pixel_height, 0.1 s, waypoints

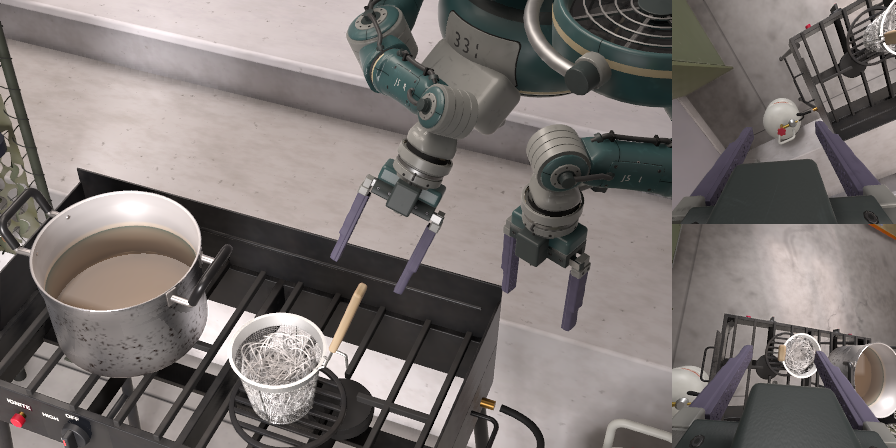R 10 1028 1001, -43 86 -29, -87 -31 38, 80. L 215 1022 930, 0 100 0, -71 0 71, 80. Camera 1375, -2 69 72, 100 3 0

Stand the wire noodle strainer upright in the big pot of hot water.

R356292300500500500456 L538300353
